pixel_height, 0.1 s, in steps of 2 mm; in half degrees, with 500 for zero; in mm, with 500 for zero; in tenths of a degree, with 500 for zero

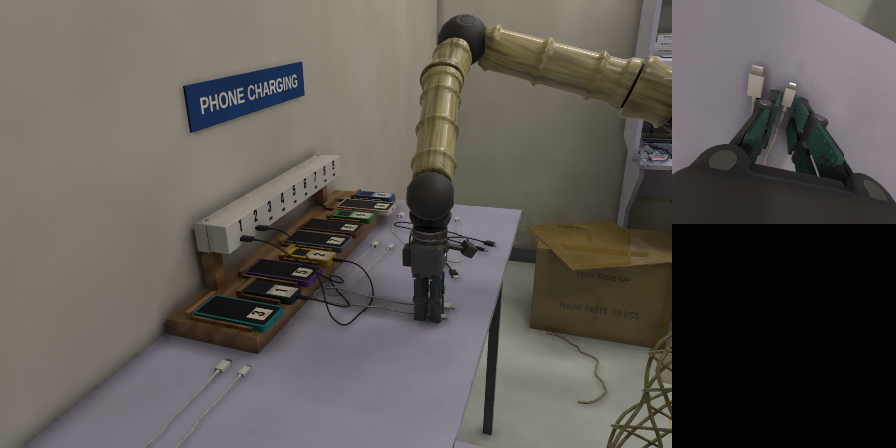R 153 538 904, 0 100 0, -33 0 -94, 20. Base. Camera 1356, -2 36 93, 100 5 0

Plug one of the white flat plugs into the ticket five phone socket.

R428308409500500500480 B500500500
